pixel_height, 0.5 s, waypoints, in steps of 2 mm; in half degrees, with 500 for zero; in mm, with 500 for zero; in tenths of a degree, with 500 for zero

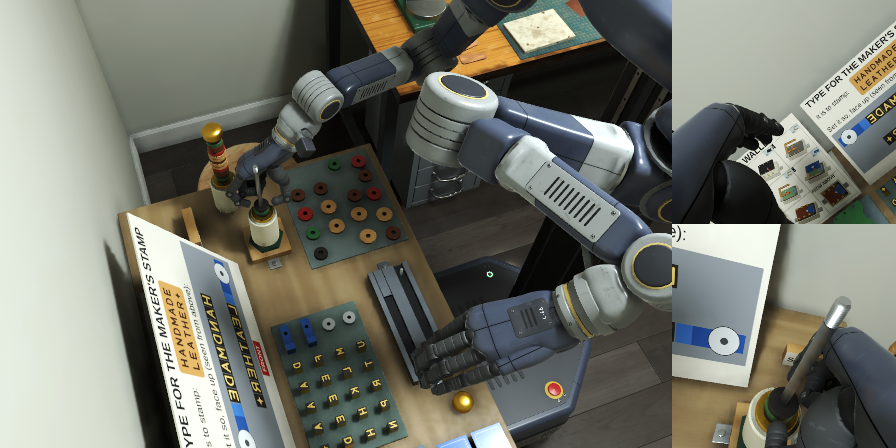R -135 1072 712, 3 93 -37, -100 0 -8, 22, tips 16 21 107, 16 73 108, 6 43 74, -10 41 65, -21 38 59. L 153 761 301, -25 97 -5, 95 26 18, 96, tips 15 12 123, 21 -106 124, 4 -106 125, -13 -107 122, -28 -104 102. Base. Camera 2022, 0 85 53, 100 0 0

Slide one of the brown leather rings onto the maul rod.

R272183482503470502501t500499500i500500500m500500500r500499501l500501501 L467354630 B500500500
